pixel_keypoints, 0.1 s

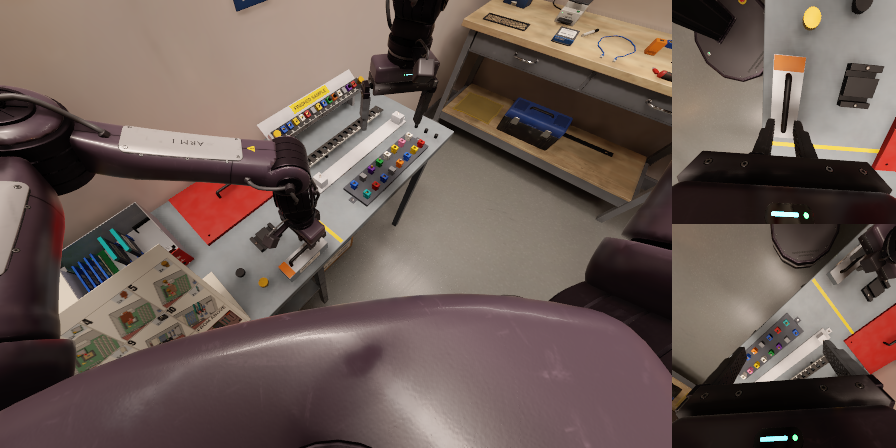R 119 -225 500, 0 49 87, -99 15 -8, 110. L -79 45 623, 0 49 87, -73 -59 33, 26. Base. Camera 667, 0 -49 -87

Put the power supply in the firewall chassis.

R568252500 L464491508 B500500500
